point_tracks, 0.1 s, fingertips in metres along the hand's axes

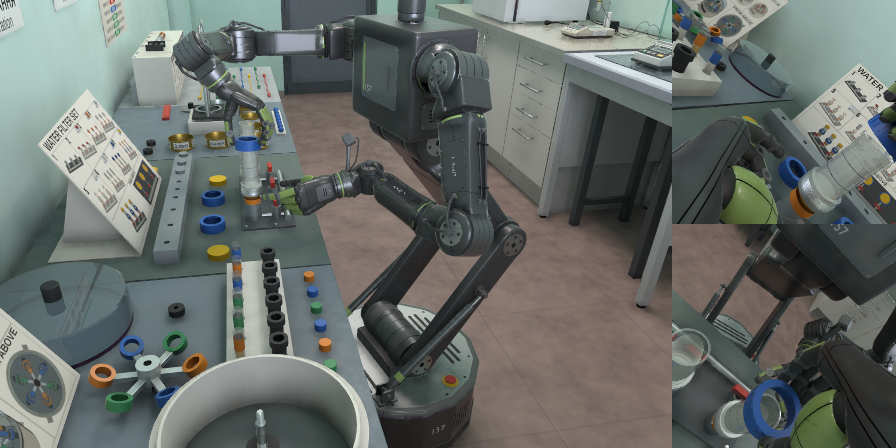R -201 -194 1260, -1 92 38, 97 -9 24, 52, tips 14 12 124, 21 80 126, 4 78 125, -12 72 121, -27 82 109. L -140 -79 1288, -88 -1 47, 43 -42 80, 45, tips 15 -6 125, 15 -88 125, 6 -43 75, -10 -40 66, -21 -39 60. Base. Camera 1409, 1 -88 -47
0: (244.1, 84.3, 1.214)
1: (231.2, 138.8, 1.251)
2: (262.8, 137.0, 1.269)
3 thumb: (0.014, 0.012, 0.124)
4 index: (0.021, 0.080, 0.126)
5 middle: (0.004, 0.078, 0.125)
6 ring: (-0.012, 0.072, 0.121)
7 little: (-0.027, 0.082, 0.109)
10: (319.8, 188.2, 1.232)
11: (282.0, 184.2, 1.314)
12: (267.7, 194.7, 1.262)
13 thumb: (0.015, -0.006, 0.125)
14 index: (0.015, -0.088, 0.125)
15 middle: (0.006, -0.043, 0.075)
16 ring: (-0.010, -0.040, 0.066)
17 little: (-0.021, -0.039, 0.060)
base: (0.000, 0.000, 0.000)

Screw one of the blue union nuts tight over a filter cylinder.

0: (243.4, 89.6, 1.236)
1: (234.4, 144.0, 1.261)
2: (259.4, 142.6, 1.275)
3 thumb: (0.016, 0.034, 0.121)
4 index: (0.020, 0.066, 0.124)
5 middle: (0.004, 0.069, 0.124)
7 little: (-0.027, 0.081, 0.109)
10: (308.7, 188.4, 1.246)
11: (272.1, 184.4, 1.328)
12: (257.4, 194.9, 1.276)
13 thumb: (0.015, -0.005, 0.125)
15 middle: (0.006, -0.044, 0.074)
16 ring: (-0.010, -0.040, 0.067)
